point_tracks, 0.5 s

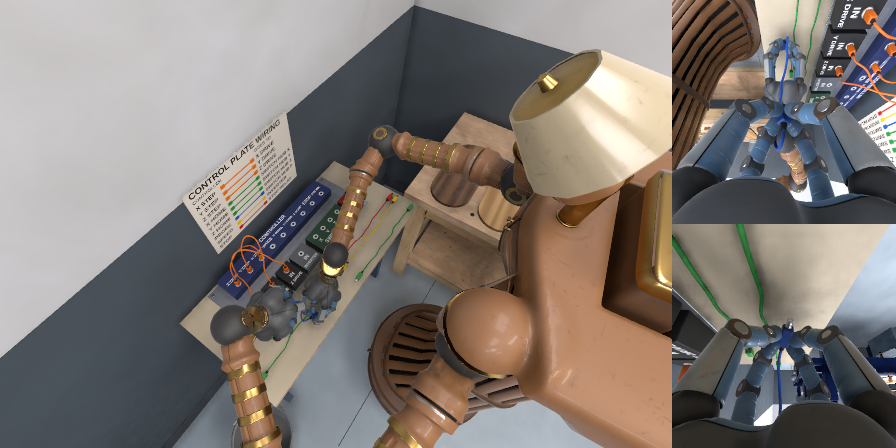R -80 327 1195, -28 81 51, 22 57 -79, 14, tips 0 -16 176, 12 10 174, 1 17 175, -13 -8 174. L -125 237 939, 30 12 95, -93 27 26, 9, tips 0 14 178, 14 0 178, 0 -14 178, -14 0 178. Base. Camera 1221, -1 -54 -84
0: (321.4, 290.2, 1.134)
1: (312.0, 310.3, 1.208)
2: (313.6, 317.7, 1.182)
3: (0.000, -0.016, 0.176)
4: (0.012, 0.010, 0.174)
5: (0.001, 0.017, 0.175)
6: (-0.013, -0.008, 0.174)
10: (269.9, 313.0, 0.825)
11: (286.0, 308.1, 0.942)
12: (295.2, 306.0, 0.935)
13: (0.000, 0.014, 0.178)
14: (0.014, 0.000, 0.178)
15: (0.000, -0.014, 0.178)
16: (-0.014, 0.000, 0.178)
base: (0.000, 0.000, 0.000)

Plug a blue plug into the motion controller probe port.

0: (321.4, 290.3, 1.134)
1: (311.9, 309.7, 1.211)
2: (313.7, 318.4, 1.179)
3: (0.000, -0.019, 0.176)
4: (0.016, 0.010, 0.174)
5: (0.001, 0.021, 0.175)
6: (-0.016, -0.008, 0.174)
10: (269.8, 313.1, 0.825)
11: (287.4, 307.8, 0.941)
12: (293.7, 306.4, 0.936)
13: (0.000, -0.014, 0.157)
14: (-0.028, 0.000, 0.143)
15: (0.000, 0.028, 0.143)
16: (0.026, 0.000, 0.144)
